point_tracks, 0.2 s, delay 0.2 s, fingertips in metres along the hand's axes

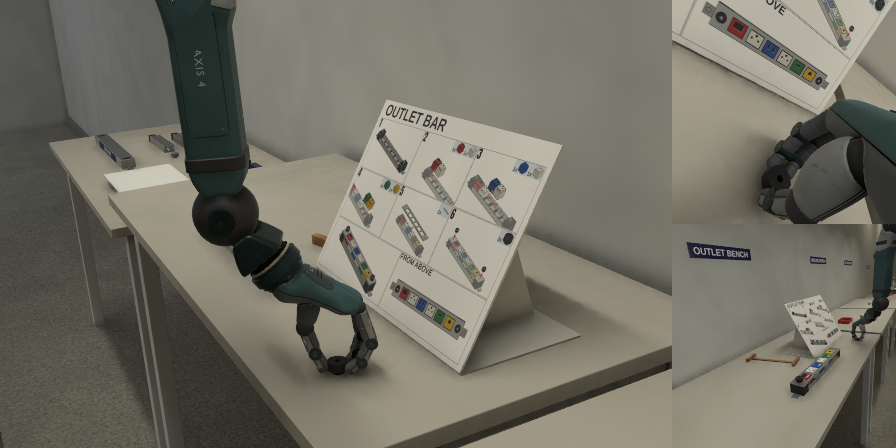R 0 171 974, 7 94 32, 100 -6 -3, 18, tips 15 31 124, 24 63 125, 6 64 125. Base. Camera 1343, -6 -94 -32
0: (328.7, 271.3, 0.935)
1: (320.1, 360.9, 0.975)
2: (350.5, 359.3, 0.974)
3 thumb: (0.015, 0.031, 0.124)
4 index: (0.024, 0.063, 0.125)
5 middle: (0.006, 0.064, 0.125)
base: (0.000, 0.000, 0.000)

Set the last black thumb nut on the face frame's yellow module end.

0: (322.2, 237.8, 0.943)
1: (319.9, 327.9, 0.982)
2: (337.9, 326.5, 0.982)
3 thumb: (0.015, 0.041, 0.121)
4 index: (0.023, 0.057, 0.123)
5 middle: (0.006, 0.059, 0.123)
